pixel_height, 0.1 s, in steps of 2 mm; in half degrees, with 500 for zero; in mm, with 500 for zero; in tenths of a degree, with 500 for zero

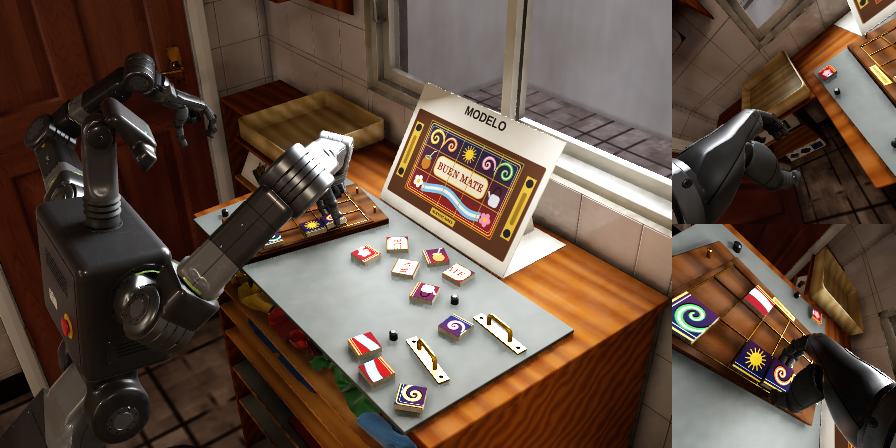R -68 881 1389, 17 98 -6, -37 12 92, 43, tips 15 18 124, 23 77 125, 7 77 126, -10 43 56, -22 42 51. L -399 778 1628, 0 100 0, -78 0 -63, 58, tips 15 -10 125, 24 -83 125, 6 -83 125, -10 -41 66, -22 -39 60. Base. Camera 1811, -4 54 84, 100 7 0

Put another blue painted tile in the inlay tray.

R331215464503500509485t501513498i499493499m500493499r500500500l500500500 L196136517500500500499t500500500i500500500m500500500r500500500l500500500 B500500500
